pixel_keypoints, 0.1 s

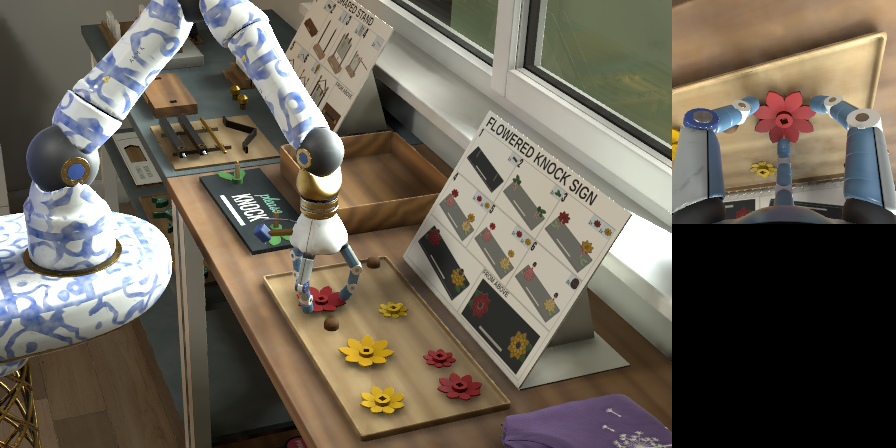R -29 113 1766, -2 89 45, 40 -41 82, 66, tips 0 -40 147, 36 21 147, -36 21 147. Base. Camera 930, 2 -89 -46

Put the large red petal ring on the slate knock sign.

R482505500472616504490588496t500507500i492496500m508496500
